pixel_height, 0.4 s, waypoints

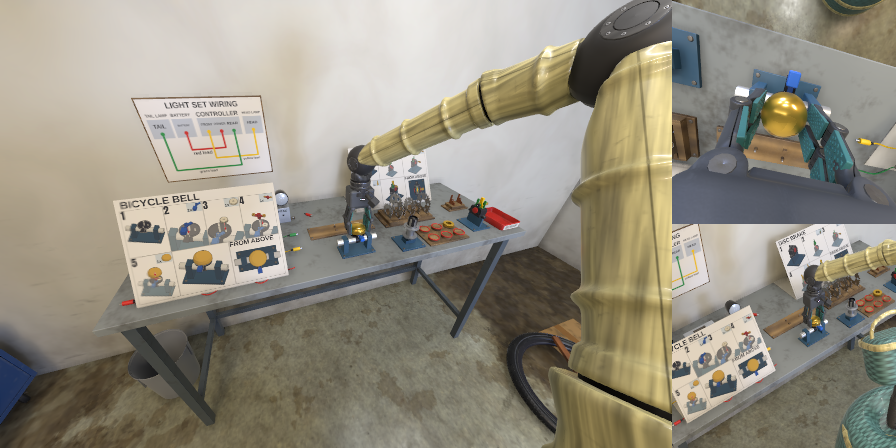R 75 433 653, 0 100 1, -97 0 -25, 55. Camera 541, 0 55 84, 100 0 0

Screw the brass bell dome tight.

R356225108500601501494
